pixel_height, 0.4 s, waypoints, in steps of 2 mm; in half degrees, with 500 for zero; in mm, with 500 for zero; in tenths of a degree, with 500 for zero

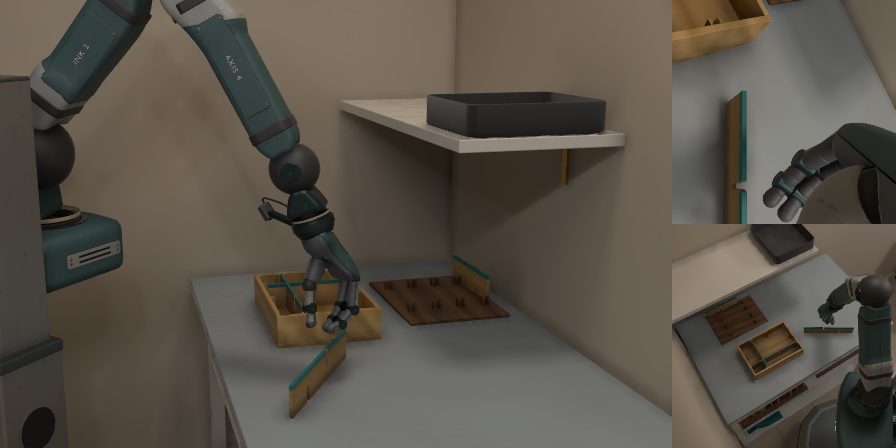R -24 446 1282, -25 91 -32, 85 36 37, 16, tips 15 31 125, 24 63 125, 7 62 126. Base. Camera 1350, 0 22 97, 100 0 0

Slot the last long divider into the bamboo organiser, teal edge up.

R321321451491445524501t500500500i500501500m500501500 B500500500
